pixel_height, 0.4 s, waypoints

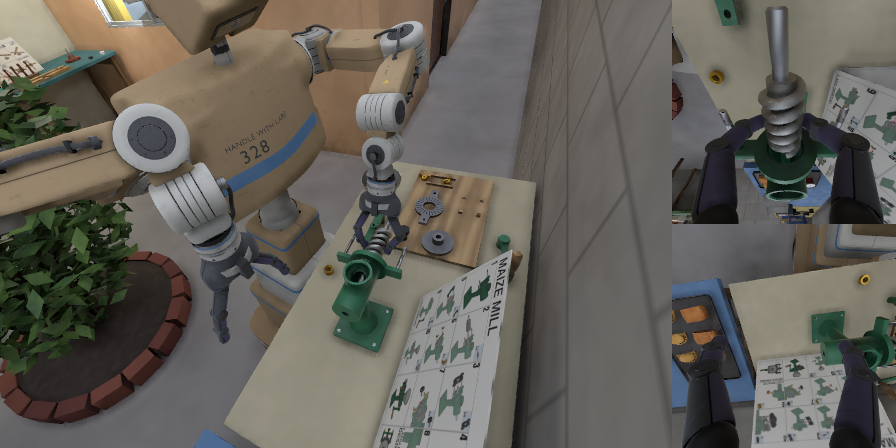R -205 456 277, 0 100 0, 58 0 81, 126, tips 0 -74 146, 0 74 147. L 13 587 476, -12 96 -25, 90 1 -43, 38, tips 0 27 145, 0 -27 146. Base. Camera 754, -10 72 69, 99 14 0

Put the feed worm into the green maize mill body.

R255299298t500500500i500500500 L371256169499500501485t500461480i500554465 B500500500
